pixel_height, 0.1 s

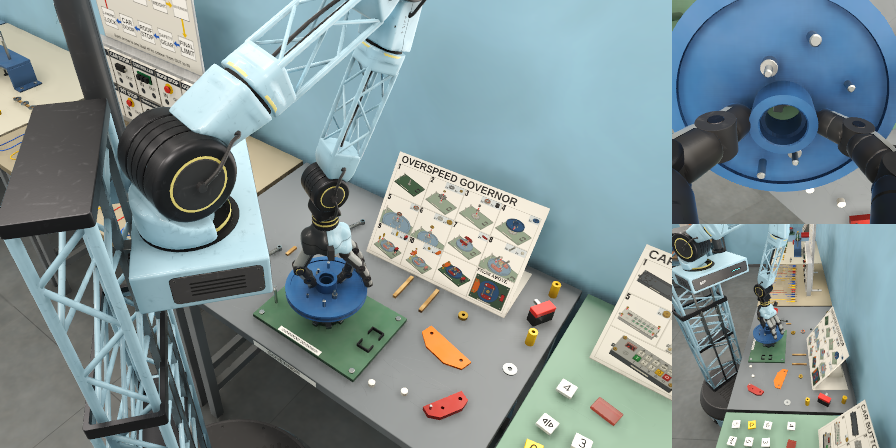R -21 1009 958, 0 100 0, 98 0 21, 45, tips 0 -36 176, 30 95 176, 0 33 178, -30 95 176. Base. Camera 1151, 0 66 75, 100 0 0

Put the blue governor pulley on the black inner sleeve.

R325284121501499499485t500520494i500500500m500470490r500500500 B500500500
